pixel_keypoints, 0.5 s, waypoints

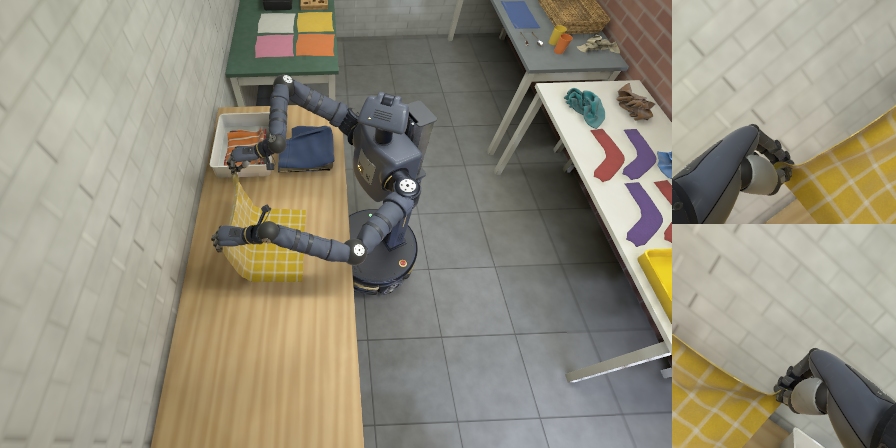R -411 -215 1467, -49 51 71, -86 -18 -47, 0, tips 13 45 124, 21 53 126, 4 53 127, -13 47 122, -28 49 109. L -407 64 1300, -49 43 76, 87 32 38, 0, tips 13 -44 123, 22 -53 125, 4 -55 125, -13 -48 122, -28 -50 109. Base. Camera 1423, -1 -53 -85

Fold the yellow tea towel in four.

R399405533393434531389432531t503514494i498487495m501492496r500501500l500501500 L386516538381537535375535535t503489496i499508497m500504498r500500500 B500500500
